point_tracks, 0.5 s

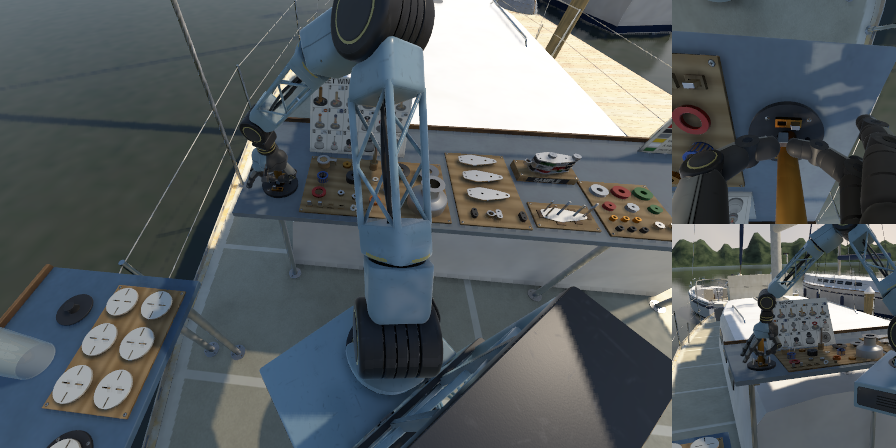R -220 -164 1016, -1 42 91, -100 -9 3, 7, tips 0 -17 158, 30 100 175, 0 13 160, -30 101 174. Base. Camera 770, 0 -61 -79
0: (269.4, 158.7, 0.907)
1: (279.6, 179.4, 1.016)
2: (272.6, 178.8, 1.017)
3: (0.000, -0.017, 0.158)
4: (0.030, 0.100, 0.175)
5: (0.000, 0.013, 0.160)
6: (-0.030, 0.101, 0.174)
base: (0.000, 0.000, 0.000)

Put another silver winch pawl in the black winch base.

0: (267.7, 158.9, 0.916)
1: (277.0, 179.2, 1.025)
2: (271.7, 178.7, 1.025)
3: (0.000, -0.012, 0.155)
4: (0.030, 0.099, 0.175)
5: (0.000, 0.005, 0.156)
